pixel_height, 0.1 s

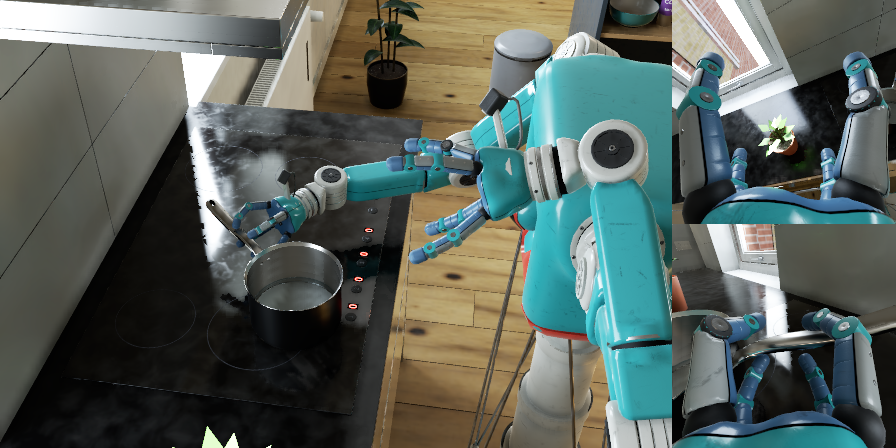R -179 1027 1162, -74 4 -67, -41 76 50, 50, tips 0 -32 123, 31 0 123, 0 31 123, -31 0 123. L 85 572 714, -93 33 13, 1 -33 94, 126, tips 0 73 123, 73 0 123, 0 -73 123, -73 0 123. Camera 1132, -1 65 76, 100 1 0

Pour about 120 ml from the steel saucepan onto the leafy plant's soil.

R247237105500500500493t500504500i495500500m500495500r505500500 L416197560
